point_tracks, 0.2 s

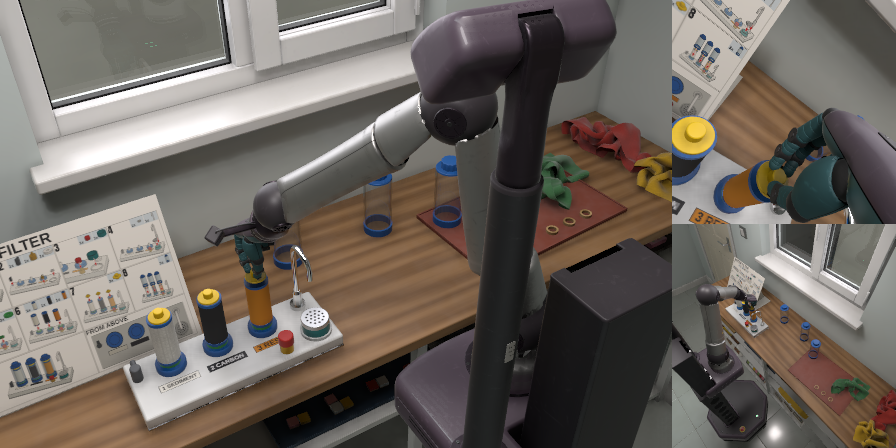R -153 83 1345, 4 80 60, -48 -52 71, 9, tips 14 33 124, 23 57 125, 6 58 125, -10 43 56, -22 42 51. Base. Camera 1868, -4 -79 -61
0: (245.7, 215.7, 1.273)
1: (255.9, 272.1, 1.335)
2: (249.7, 263.3, 1.356)
3: (0.014, 0.033, 0.124)
4: (0.023, 0.057, 0.125)
5: (0.006, 0.058, 0.125)
6: (-0.010, 0.043, 0.056)
7: (-0.022, 0.042, 0.051)
base: (0.000, 0.000, 0.000)

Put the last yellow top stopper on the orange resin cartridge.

0: (246.3, 219.0, 1.279)
1: (255.4, 273.6, 1.344)
2: (251.1, 267.6, 1.358)
3: (0.016, 0.044, 0.121)
4: (0.022, 0.052, 0.124)
5: (0.006, 0.052, 0.123)
6: (-0.011, 0.043, 0.056)
7: (-0.021, 0.041, 0.051)
